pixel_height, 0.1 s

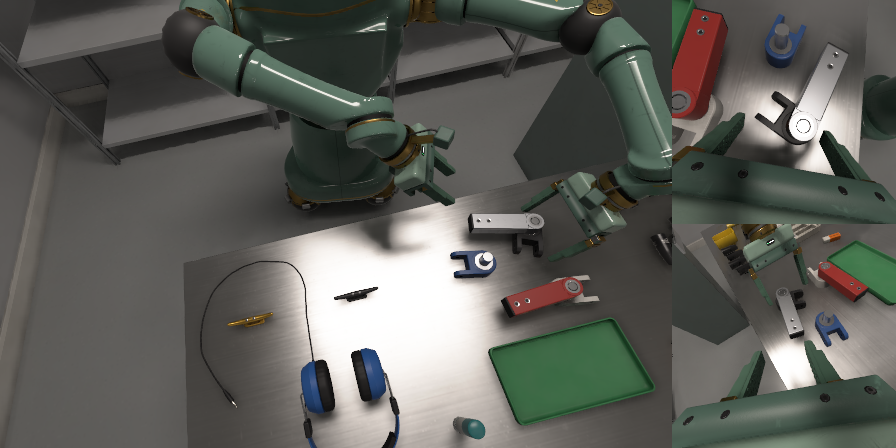R 169 551 355, 70 71 -10, -16 1 -99, 56. L 367 646 298, -50 86 -11, -21 0 98, 104. Camera 684, -6 89 45, 100 7 0

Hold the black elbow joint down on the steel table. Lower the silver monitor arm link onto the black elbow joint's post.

R446184134 L563219075500500500500
